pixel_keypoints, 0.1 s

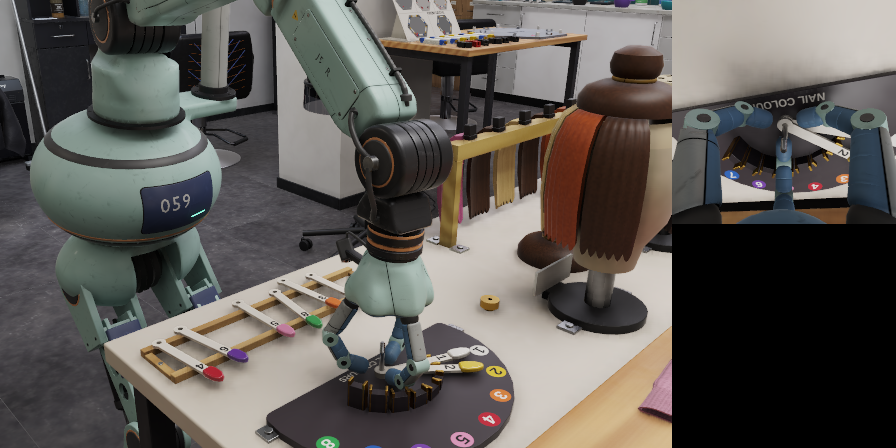R 50 167 763, -7 93 37, 100 5 6, 28, tips 0 -22 132, 20 11 132, -19 11 133. Base. Camera 448, 1 -93 -36

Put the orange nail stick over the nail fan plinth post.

R553552493523695494562697493t500500500i500500500m500500500
